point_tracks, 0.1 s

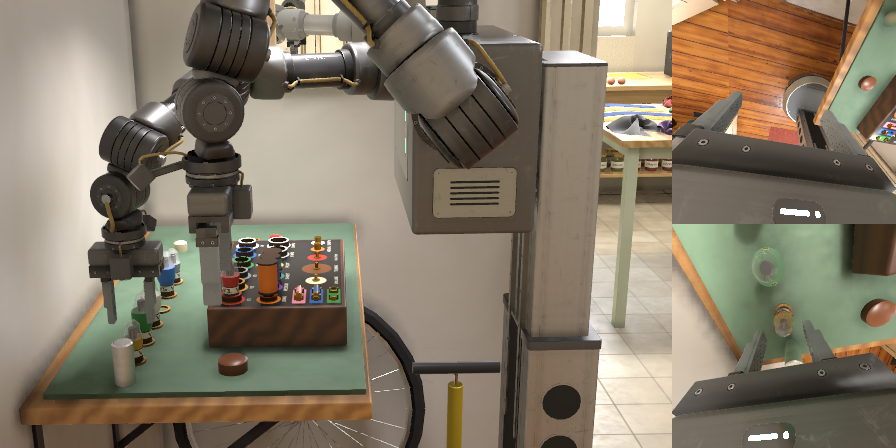R -334 149 1443, 1 96 29, 100 -2 0, 52. L -145 65 1085, 2 96 29, -1 -29 96, 110. Base. Camera 644, -2 -96 -29
0: (124.3, 244.2, 1.408)
1: (108.5, 314.4, 1.443)
2: (152.3, 313.7, 1.443)
10: (212.0, 181.1, 1.051)
11: (223.3, 258.8, 1.148)
12: (210.7, 295.2, 1.023)
base: (0.000, 0.000, 0.000)

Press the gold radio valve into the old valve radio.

0: (126.5, 262.1, 1.417)
1: (110.1, 331.3, 1.451)
2: (153.6, 330.9, 1.452)
10: (211.6, 181.3, 1.051)
11: (223.0, 259.0, 1.148)
12: (210.4, 295.4, 1.023)
base: (0.000, 0.000, -0.001)
